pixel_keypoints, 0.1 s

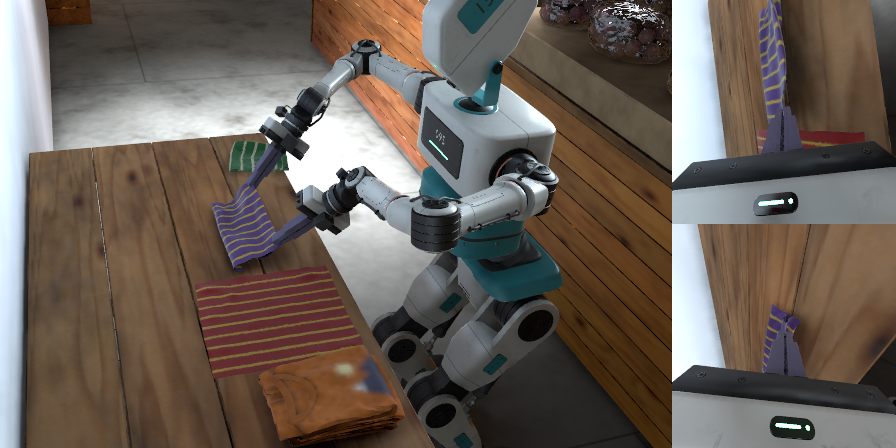R -216 -107 2020, -59 81 4, 68 47 57, 2. L -132 35 1806, -74 47 49, 68 46 57, 2. Base. Camera 1864, 6 -84 -53

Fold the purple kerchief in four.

R451389508419440506428448508 L488493509454532509446523507
